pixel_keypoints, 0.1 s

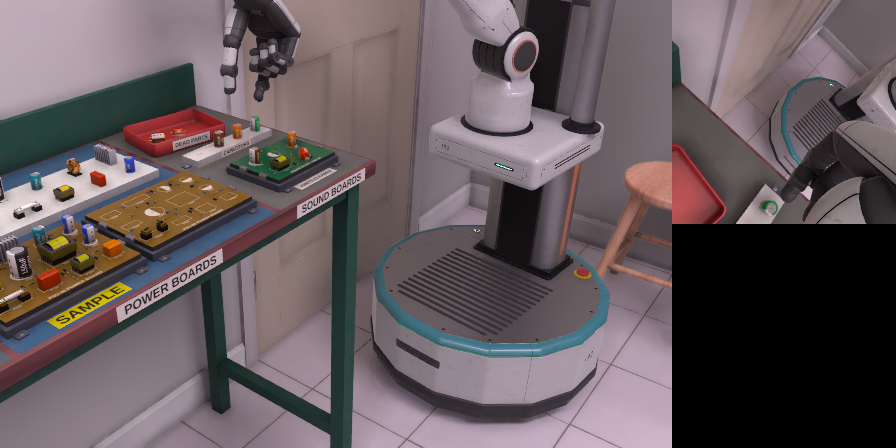R -168 -253 1394, -19 98 11, 48 0 88, 43, tips 21 22 177, 21 112 178, 9 62 105, -14 57 94, -30 56 84. Camera 1377, 1 -88 -48

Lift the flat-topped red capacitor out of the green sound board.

R430202497413296497432304487t500508500i500488500m499500500r500500500l500500500
